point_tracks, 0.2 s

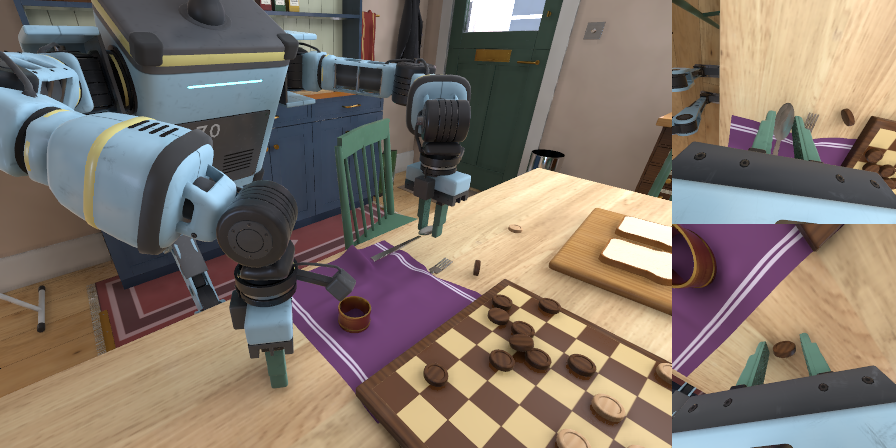R -75 181 446, 1 88 48, 14 48 -87, 44. L 188 6 675, 2 87 49, 61 38 -70, 24. Base. Camera 388, -1 -88 -48
0: (268.3, 288.4, 0.388)
1: (278.4, 340.5, 0.474)
2: (277.9, 380.7, 0.418)
10: (436.8, 169.3, 0.617)
11: (438.1, 230.6, 0.660)
12: (420.3, 222.1, 0.690)
base: (0.000, 0.000, 0.000)

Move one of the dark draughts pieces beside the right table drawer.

0: (267.6, 283.7, 0.385)
1: (278.0, 336.9, 0.471)
2: (277.4, 377.0, 0.415)
10: (418.1, 179.2, 0.582)
11: (419.4, 242.6, 0.627)
12: (404.1, 234.4, 0.653)
